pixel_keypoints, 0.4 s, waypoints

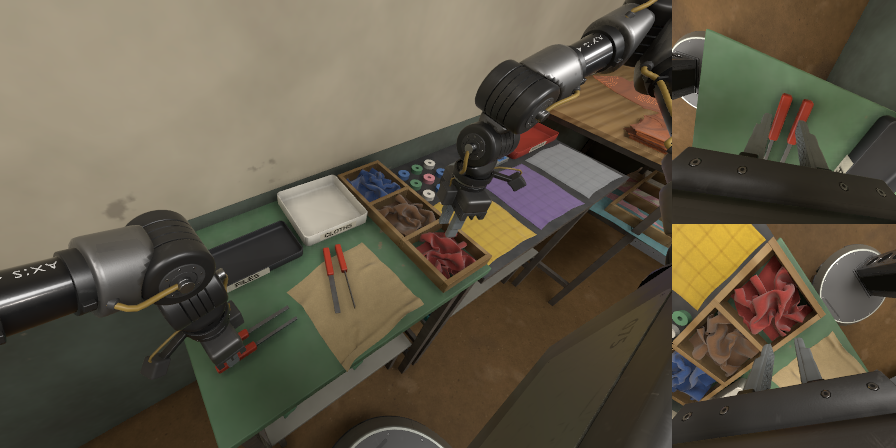R 243 3 654, -4 68 74, 13 73 -67, 29. L -198 228 545, -4 67 74, -67 -57 48, 33. Base. Camera 615, 5 -67 -74

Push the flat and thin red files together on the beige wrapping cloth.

R630436501 L410600562409634549433662555 B500500500
